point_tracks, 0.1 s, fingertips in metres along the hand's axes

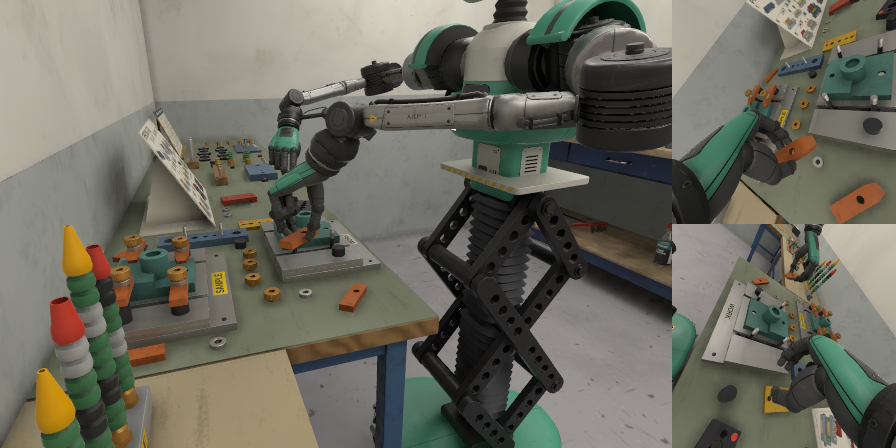R -121 -122 1103, -3 96 28, -5 28 -96, 33, tips 15 23 124, 23 71 125, 6 72 125, -10 40 66, -21 39 59. L -63 13 717, 0 94 33, 89 15 -43, 21, tips 15 -28 125, 24 -63 126, 7 -64 125, -10 -42 56, -22 -42 51. Base. Camera 381, -1 -94 -33
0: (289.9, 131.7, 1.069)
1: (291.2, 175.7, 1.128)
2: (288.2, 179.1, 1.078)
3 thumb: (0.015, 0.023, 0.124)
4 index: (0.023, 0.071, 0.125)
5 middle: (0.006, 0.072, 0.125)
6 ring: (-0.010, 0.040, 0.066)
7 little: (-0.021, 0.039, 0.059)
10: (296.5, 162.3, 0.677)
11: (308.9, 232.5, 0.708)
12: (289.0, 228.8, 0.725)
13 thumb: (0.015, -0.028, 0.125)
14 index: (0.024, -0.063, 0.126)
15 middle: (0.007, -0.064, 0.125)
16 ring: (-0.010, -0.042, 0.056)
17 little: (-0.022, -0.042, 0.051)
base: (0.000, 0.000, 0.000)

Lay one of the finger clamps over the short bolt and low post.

0: (286.3, 129.7, 1.115)
1: (288.6, 171.8, 1.177)
2: (284.2, 175.3, 1.122)
3 thumb: (0.015, 0.020, 0.125)
4 index: (0.023, 0.073, 0.125)
5 middle: (0.006, 0.073, 0.126)
6 ring: (-0.010, 0.040, 0.067)
7 little: (-0.021, 0.039, 0.060)
10: (304.8, 158.8, 0.707)
11: (313.7, 225.1, 0.744)
12: (300.3, 223.7, 0.751)
13 thumb: (0.017, -0.048, 0.118)
14 index: (0.022, -0.052, 0.122)
15 middle: (0.006, -0.055, 0.122)
